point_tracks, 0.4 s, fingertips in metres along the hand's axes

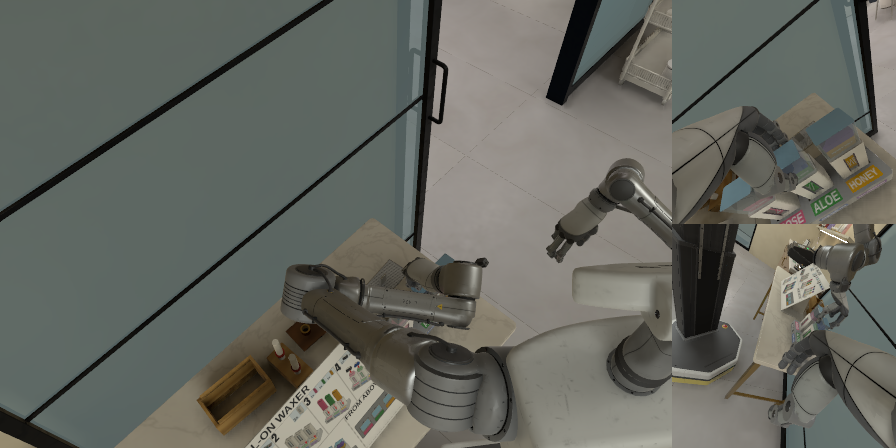R 593 64 1398, 11 55 83, -89 43 -17, 57, tips 13 14 134, 26 87 136, 7 87 135, -11 43 71. L 222 160 1411, 6 55 84, 71 57 -42, 33, tips 14 -25 134, 26 -74 135, 7 -74 135, -11 -47 60. Base. Camera 1438, -8 -57 -82
0: (580.9, 222.1, 1.298)
1: (580.9, 241.7, 1.404)
2: (556.3, 255.0, 1.391)
3 thumb: (0.013, 0.014, 0.134)
4 index: (0.026, 0.087, 0.136)
5 middle: (0.007, 0.087, 0.135)
6 ring: (-0.011, 0.043, 0.071)
10: (425.1, 262.9, 1.311)
11: (429.6, 292.0, 1.400)
12: (413.7, 279.3, 1.422)
13 thumb: (0.014, -0.025, 0.134)
14 index: (0.026, -0.074, 0.135)
15 middle: (0.007, -0.074, 0.135)
16 ring: (-0.011, -0.047, 0.060)
base: (0.000, 0.000, 0.000)

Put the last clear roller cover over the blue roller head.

0: (581.0, 222.2, 1.298)
1: (580.9, 241.8, 1.404)
2: (556.3, 255.0, 1.391)
3 thumb: (0.012, 0.014, 0.134)
4 index: (0.026, 0.087, 0.135)
6 ring: (-0.011, 0.044, 0.070)
10: (425.1, 263.0, 1.311)
11: (431.1, 293.2, 1.398)
12: (412.3, 278.3, 1.424)
13 thumb: (0.014, -0.021, 0.134)
14 index: (0.026, -0.079, 0.135)
15 middle: (0.007, -0.080, 0.135)
16 ring: (-0.011, -0.045, 0.068)
